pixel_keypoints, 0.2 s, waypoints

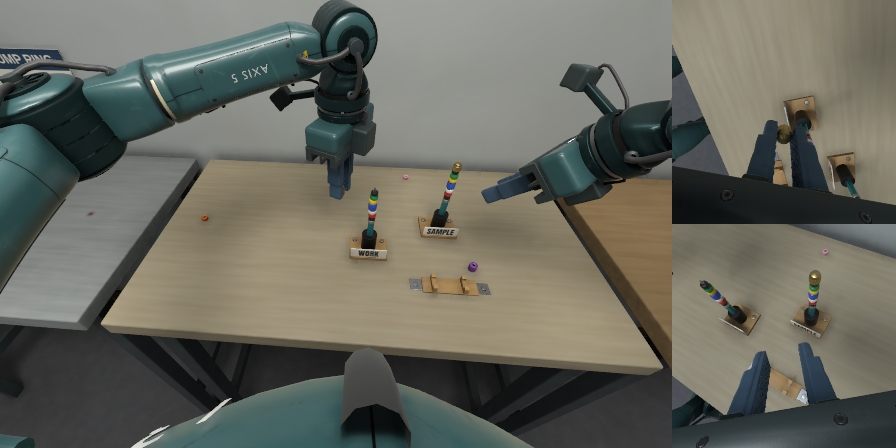R 238 -50 430, -36 21 91, 81 -42 41, 30. L 7 -60 477, -1 71 71, 50 -61 62, 15. Base. Head 5 45. Camera 473, 0 -70 -71

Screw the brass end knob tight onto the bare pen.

R757396501652456500672438500 L535309489529417482526428500 B500500500
